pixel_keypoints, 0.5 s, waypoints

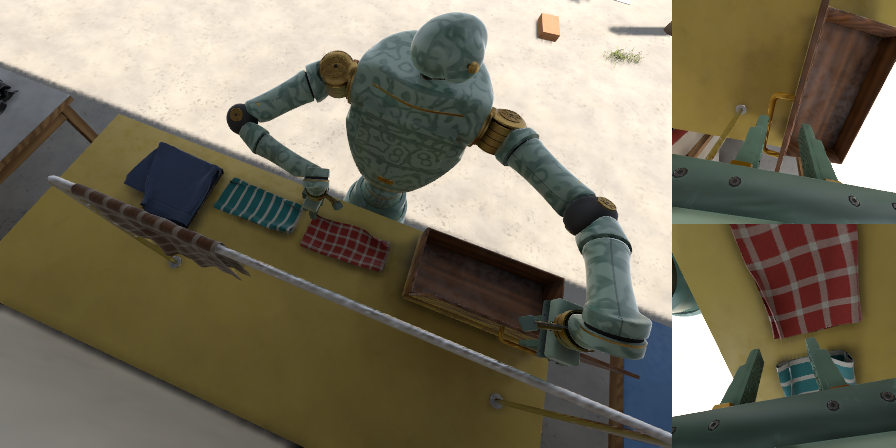R -70 -51 1088, -5 40 91, -39 83 -39, 50. L 419 238 664, -4 36 93, 37 -86 35, 35. Base. Camera 1073, 6 -40 -92

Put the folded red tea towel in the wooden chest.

R482453505486465506477492502 L675568592646569577642605574 B500500500
